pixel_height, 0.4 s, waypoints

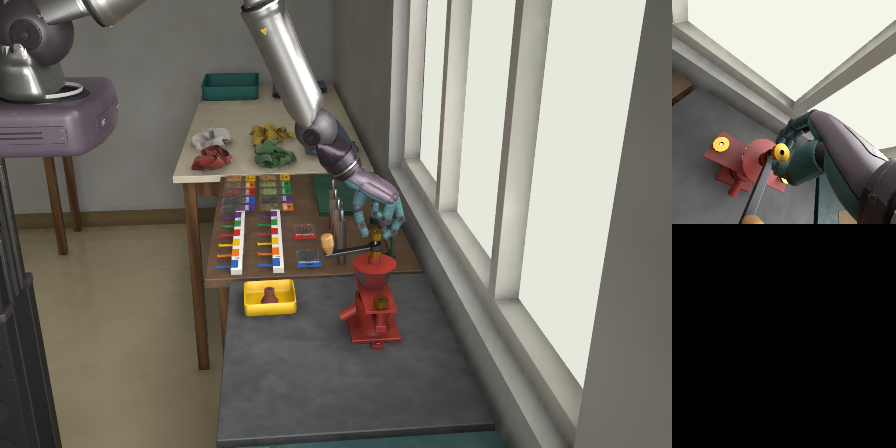R 78 530 1251, 0 100 0, 100 0 5, 23, tips 15 26 124, 24 64 125, 6 65 125, -10 42 56, -22 42 51. Base. Camera 751, 0 38 92, 100 0 0

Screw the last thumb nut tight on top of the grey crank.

R375233214500519500485t501511497i499494499m501495498r499500500l501499501 B500500500
